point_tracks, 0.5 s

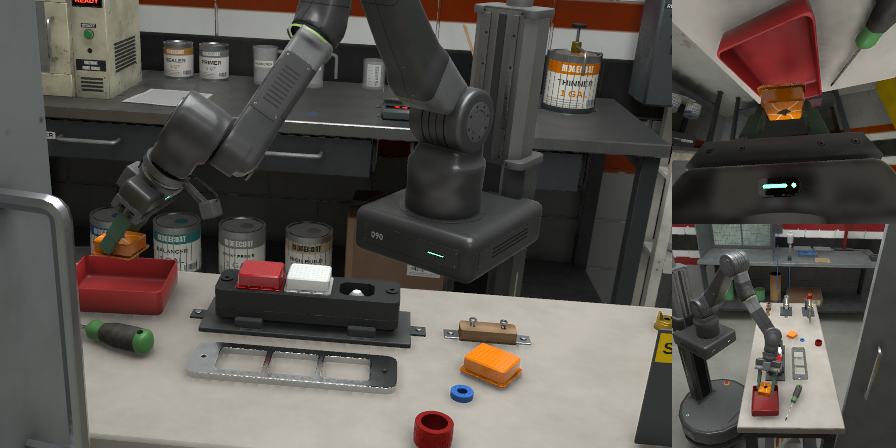R -320 19 1161, -58 68 44, -30 33 -90, 51. Base. Camera 546, 5 -93 -36
0: (158.1, 178.6, 1.108)
1: (131.8, 227.9, 1.192)
2: (105.7, 244.3, 1.129)
base: (0.000, 0.000, 0.000)

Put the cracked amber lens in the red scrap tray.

0: (157.6, 211.8, 1.127)
1: (131.1, 258.4, 1.210)
2: (106.8, 275.3, 1.150)
